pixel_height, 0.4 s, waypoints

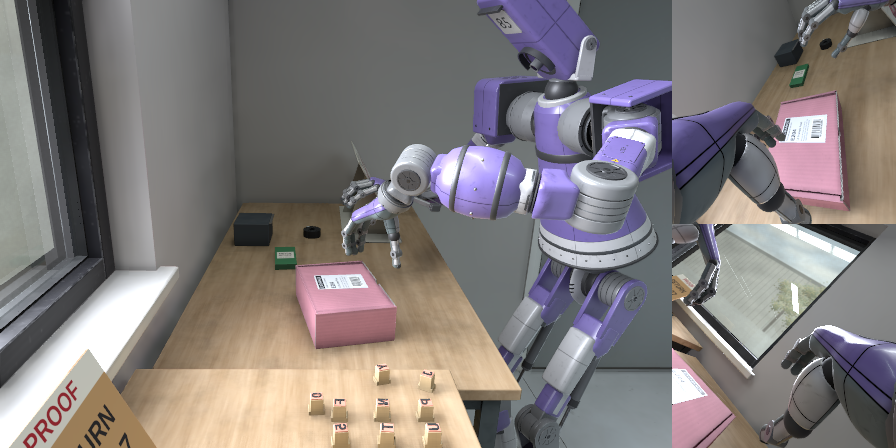R 62 371 1229, -73 63 -26, -51 -75 -42, 73, tips 15 3 124, 21 91 125, 4 91 125, -12 92 121. L 89 372 954, 6 100 6, 69 0 -73, 88, tips 15 5 124, 21 -98 126, 4 -98 125, -13 -98 121. Base. Camera 569, 1 31 95, 100 -2 0

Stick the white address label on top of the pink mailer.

R348200228500500500523t500483498i500517498m500517499r500514499 L378241226500500500508t500514495i500486495m500485496r500485496 B500500500
